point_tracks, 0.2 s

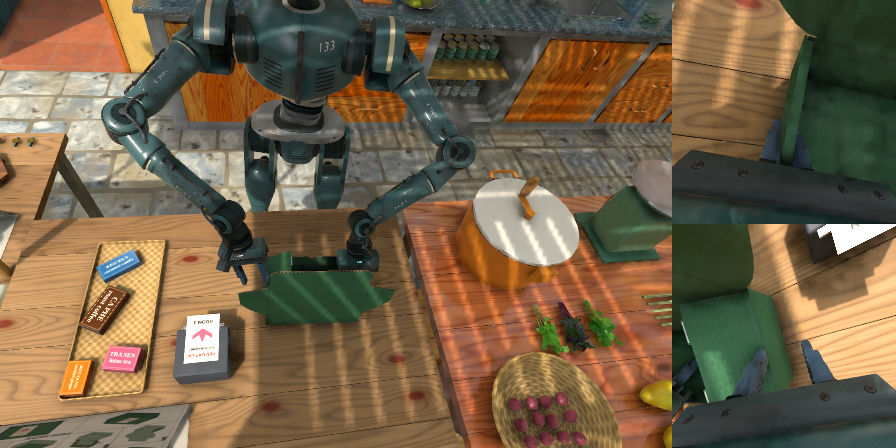R -213 143 1023, 16 76 62, -99 12 11, 48. L 54 185 1107, -6 89 44, -99 0 -13, 9. Base. Camera 1023, 12 -57 -81
0: (239.5, 243.9, 0.949)
1: (266.3, 276.0, 1.020)
2: (241.4, 278.7, 1.027)
10: (357.5, 251.9, 1.053)
11: (348.9, 288.4, 1.105)
12: (359.0, 288.2, 1.109)
base: (0.000, 0.000, 0.000)

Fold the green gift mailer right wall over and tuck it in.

0: (254.0, 246.5, 0.971)
1: (278.2, 277.9, 1.045)
2: (250.2, 280.4, 1.048)
10: (350.6, 251.6, 1.055)
11: (343.1, 288.3, 1.106)
12: (350.1, 288.2, 1.108)
